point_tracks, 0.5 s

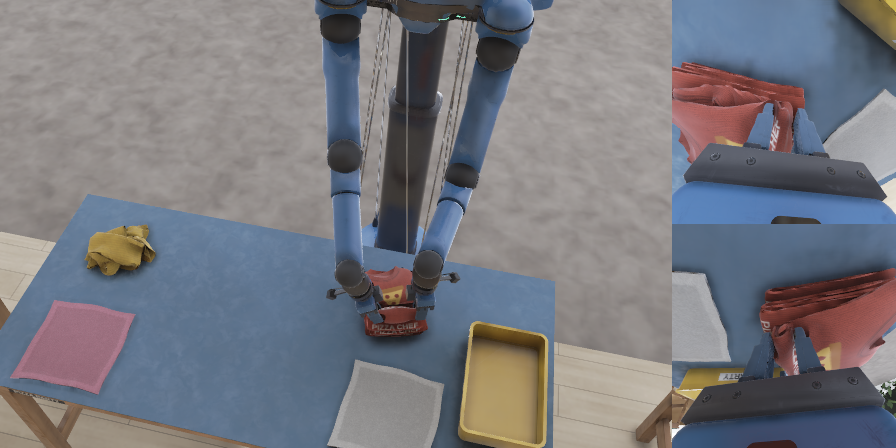R 116 256 1871, 36 57 74, -9 -77 63, 31. L 240 249 1878, -1 64 77, 9 77 -64, 31. Base. Camera 1691, 1 -64 -77
0: (361.6, 291.9, 1.782)
1: (376.5, 320.1, 1.854)
2: (374.2, 304.7, 1.887)
10: (423.0, 285.9, 1.785)
11: (419.9, 317.0, 1.862)
12: (416.8, 302.0, 1.894)
base: (0.000, 0.000, 0.000)

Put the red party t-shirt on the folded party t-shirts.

0: (363.6, 291.5, 1.777)
1: (377.9, 323.4, 1.839)
2: (375.3, 309.0, 1.876)
10: (425.0, 285.1, 1.782)
11: (421.0, 320.0, 1.846)
12: (417.7, 306.0, 1.882)
